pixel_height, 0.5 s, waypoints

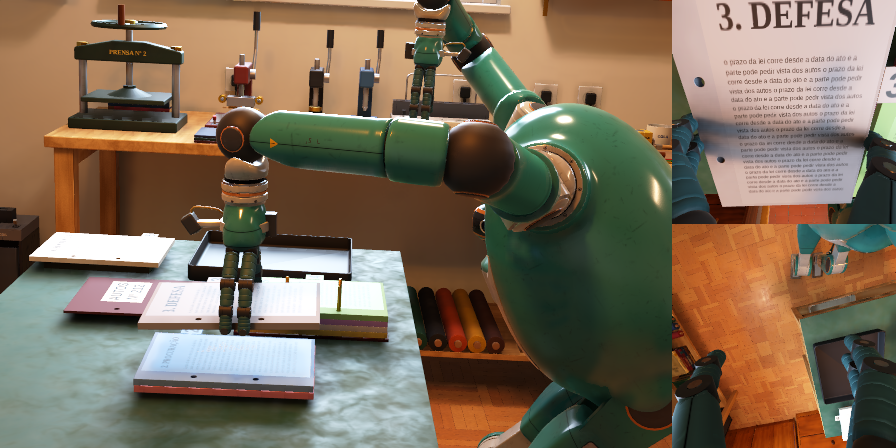R 190 257 1931, 0 100 0, -22 0 -98, 126, tips 0 -75 146, 12 74 147, -12 74 147. L -100 441 1233, 4 100 1, 7 -1 100, 126, tips 0 90 136, 12 -90 136, -12 -88 137. Base. Camera 538, 1 25 97, 100 -5 0

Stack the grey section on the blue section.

R423110280 L241351036500500501500t500472511i500525511m500521509
